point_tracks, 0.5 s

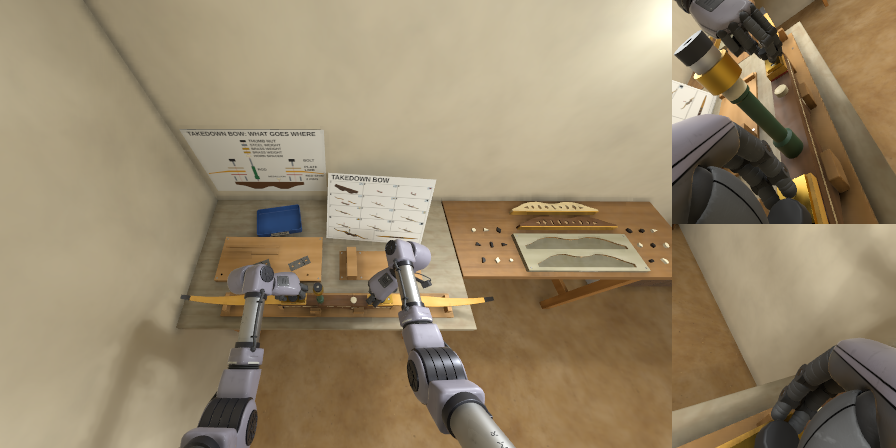R 157 258 850, 0 53 85, -82 48 -30, 39, tips 16 20 125, 23 74 125, 5 73 125, -11 40 66, -27 38 59. L -152 256 849, -1 54 84, -98 17 -12, 40, tips 15 -19 124, 23 -74 125, 5 -74 125, -11 -40 65, -27 -38 59. Base. Head 0 58. Camera 968, 0 -53 -85
0: (385.9, 286.0, 0.748)
1: (386.2, 291.7, 0.859)
2: (373.3, 301.4, 0.841)
3: (0.016, 0.020, 0.125)
4: (0.023, 0.074, 0.125)
5: (0.005, 0.073, 0.125)
6: (-0.011, 0.040, 0.066)
7: (-0.027, 0.038, 0.059)
10: (286.1, 285.0, 0.748)
11: (283.1, 297.7, 0.846)
12: (300.2, 294.2, 0.853)
13: (0.015, -0.019, 0.124)
14: (0.023, -0.074, 0.125)
15: (0.005, -0.074, 0.125)
16: (-0.011, -0.040, 0.065)
17: (-0.027, -0.038, 0.059)
base: (0.000, 0.000, 0.000)
head: (0.000, 1.011)

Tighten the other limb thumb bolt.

0: (385.5, 286.1, 0.747)
1: (381.1, 290.9, 0.860)
2: (378.2, 302.6, 0.839)
3: (0.015, 0.030, 0.124)
4: (0.023, 0.068, 0.125)
5: (0.005, 0.066, 0.125)
10: (285.8, 285.2, 0.747)
11: (286.6, 301.0, 0.840)
12: (296.5, 291.1, 0.858)
13: (0.015, -0.026, 0.124)
14: (0.023, -0.066, 0.125)
15: (0.005, -0.066, 0.125)
16: (-0.011, -0.040, 0.066)
